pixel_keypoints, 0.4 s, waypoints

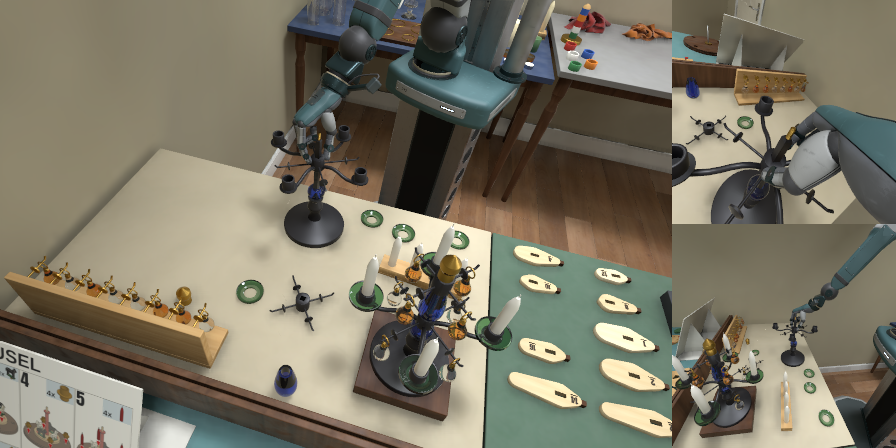R -43 -146 907, 5 87 49, -91 24 -32, 14, tips 19 26 124, 17 63 126, 6 45 62. Base. Camera 785, 8 -67 -73

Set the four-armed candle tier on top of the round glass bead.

R473340535482418530474420535t504534487i503472487m500499500 B500500500
